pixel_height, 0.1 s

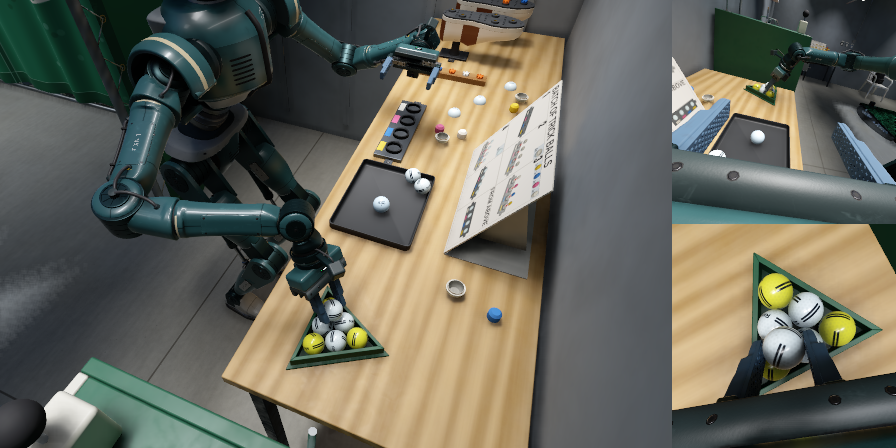R -9 730 425, 29 90 -32, -63 -7 -78, 41. L 176 545 977, -38 7 -92, -93 -3 37, 110. Base. Camera 794, 0 75 67, 100 0 0

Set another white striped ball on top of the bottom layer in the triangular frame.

R331308064500500500515 L405078249 B500500500
